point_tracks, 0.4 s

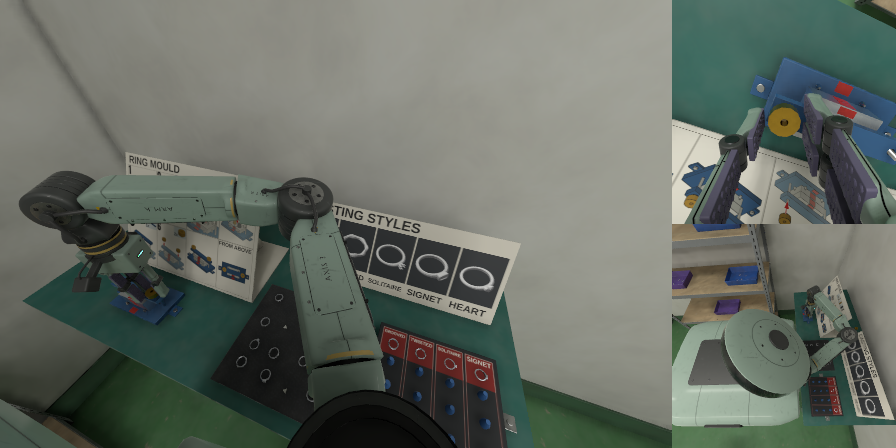R -413 146 521, 0 75 67, -100 1 -2, 34. Base. Head 20 42. Camera 1334, 0 -74 -67
0: (116.6, 253.2, 0.441)
1: (162.2, 288.4, 0.521)
2: (137.7, 288.9, 0.520)
base: (0.000, 0.000, 0.000)
head: (0.349, 0.731)

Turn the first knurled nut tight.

0: (116.4, 253.5, 0.441)
1: (163.0, 281.0, 0.536)
2: (136.3, 296.9, 0.506)
head: (0.346, 0.730)
